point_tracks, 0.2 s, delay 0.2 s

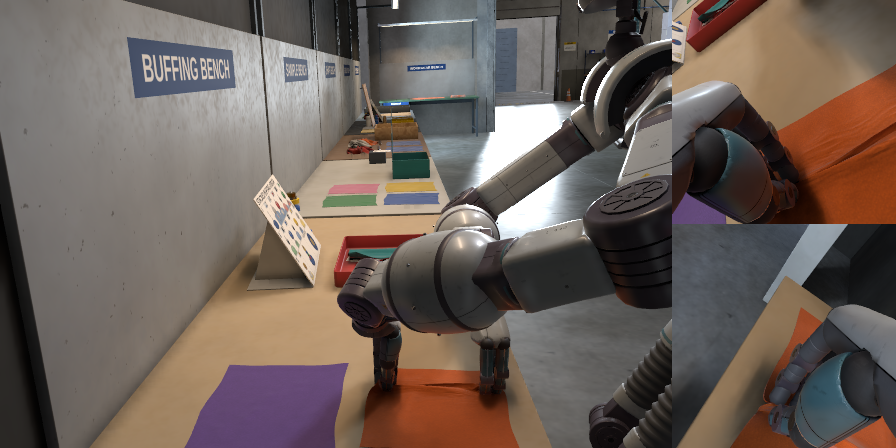R 287 292 1109, 5 97 24, -9 24 -97, 0, tips 23 51 152, 30 70 153, 6 73 154. L 96 295 1134, 5 97 24, -10 25 -96, 0, tips 22 -52 152, 30 -69 154, 6 -68 154. Base. Camera 586, -5 -97 -24
0: (490.8, 320.2, 1.080)
1: (489.2, 378.0, 1.118)
2: (490.9, 383.3, 1.099)
3: (0.023, 0.051, 0.152)
4: (0.030, 0.070, 0.153)
5: (0.006, 0.073, 0.154)
10: (384.3, 320.0, 1.105)
11: (385.9, 381.6, 1.124)
12: (386.1, 376.3, 1.144)
13: (0.022, -0.052, 0.152)
14: (0.030, -0.069, 0.154)
15: (0.006, -0.068, 0.154)
base: (0.000, 0.000, 0.000)

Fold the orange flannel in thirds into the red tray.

0: (490.1, 319.0, 1.080)
1: (488.7, 376.9, 1.118)
2: (490.4, 382.2, 1.099)
3: (0.023, 0.062, 0.148)
4: (0.030, 0.062, 0.150)
5: (0.007, 0.069, 0.152)
10: (384.7, 318.8, 1.104)
11: (386.3, 380.5, 1.123)
12: (386.5, 375.3, 1.143)
13: (0.024, -0.064, 0.147)
14: (0.029, -0.059, 0.151)
15: (0.006, -0.064, 0.152)
